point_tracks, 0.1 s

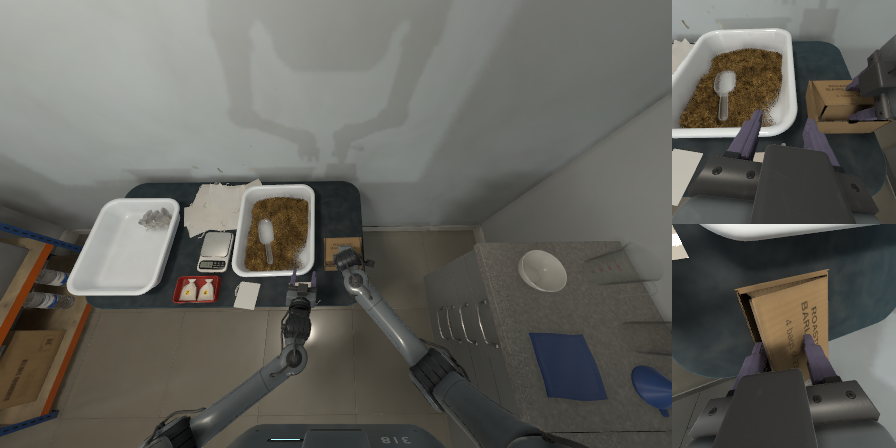R 33 134 914, -1 7 100, -2 -100 7, 54. L -117 188 828, -2 -56 83, 98 14 12, 60. Base. Head 0 66. Camera 993, 0 -41 -91
0: (344.7, 258.2, 0.795)
1: (343.3, 264.9, 0.912)
2: (342.8, 246.6, 0.917)
10: (299.8, 301.7, 0.728)
11: (314.0, 275.2, 0.832)
12: (292.4, 272.7, 0.823)
base: (0.000, 0.000, 0.000)
head: (-0.001, 1.151)

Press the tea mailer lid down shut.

0: (344.8, 259.6, 0.790)
1: (343.4, 266.1, 0.907)
2: (342.9, 247.9, 0.912)
10: (299.8, 301.8, 0.728)
11: (314.0, 275.3, 0.832)
12: (292.4, 272.8, 0.822)
head: (0.002, 1.151)
